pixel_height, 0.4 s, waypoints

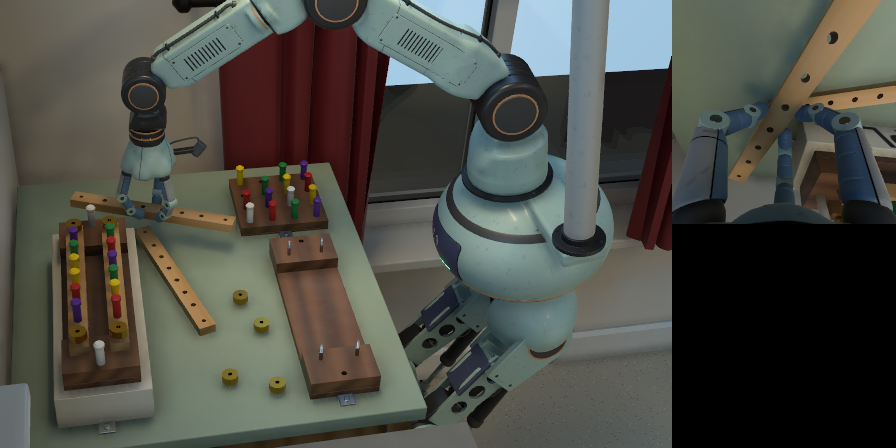R -271 1088 1513, 0 100 0, -17 0 -99, 31, tips 0 -28 147, 18 12 145, -17 11 145. Base. Camera 1155, 3 59 81, 100 -5 0

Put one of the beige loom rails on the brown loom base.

R202230082500550499485t500508498i501494499m501494499 B500500500
